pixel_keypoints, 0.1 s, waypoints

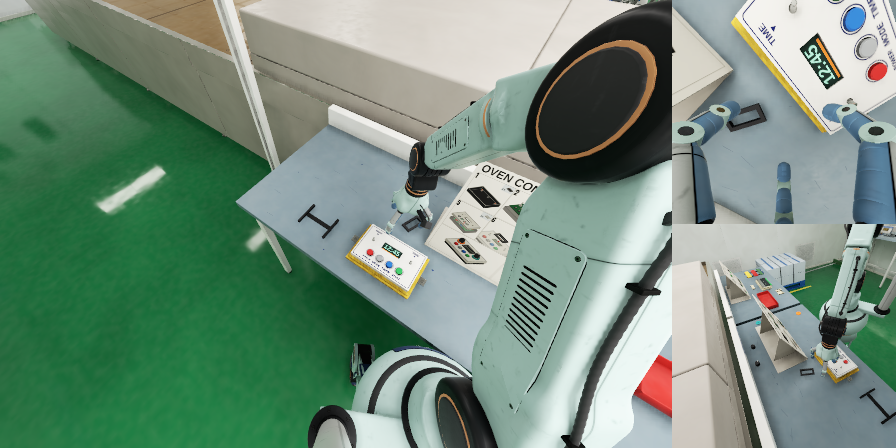R 206 -13 708, -1 51 86, -96 -25 14, 101, tips 0 -63 147, 49 28 147, -49 28 147. Base. Camera 1536, 0 -51 -86

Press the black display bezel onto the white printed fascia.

R580453523585491527551484513t500505500i493496500m507496500 B500500500
